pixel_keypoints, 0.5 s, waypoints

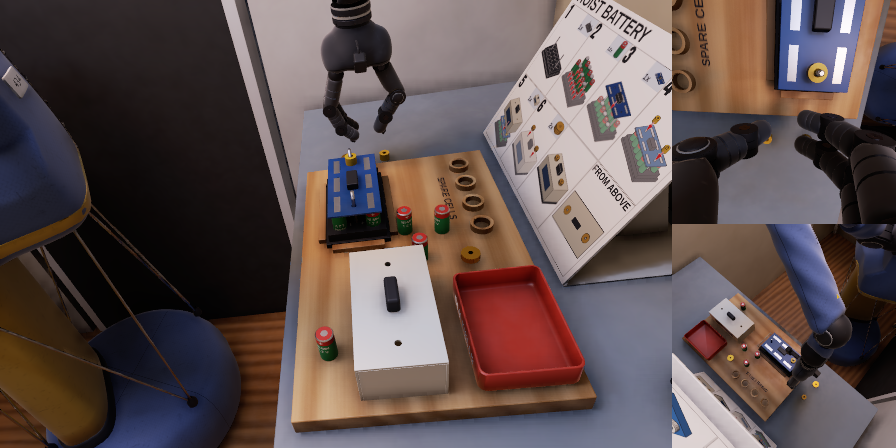R 52 -177 818, 15 74 65, -99 11 10, 25, tips 0 -25 176, 15 23 178, -15 23 178. Base. Camera 515, -15 -76 -64

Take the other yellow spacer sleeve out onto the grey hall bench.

R501258422526361428497368428t500500500i500500500m500500500 B500500500
